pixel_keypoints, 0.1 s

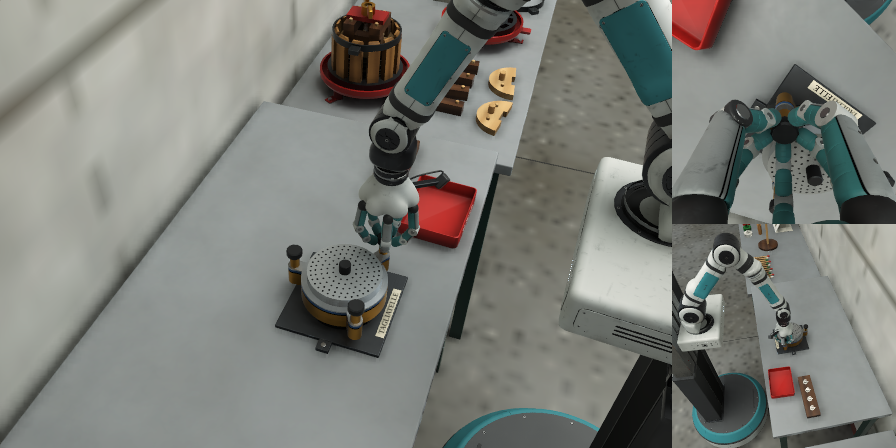R 91 24 1269, -2 72 70, -64 53 -56, 24, tips 0 -19 146, 19 -6 145, 12 17 145, -13 16 145, -18 -6 146. Base. Camera 1010, 2 -72 -69

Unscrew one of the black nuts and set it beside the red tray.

R553444499549508497547525500t500518489i475507484m485478483r516480484l525508483 B500500500
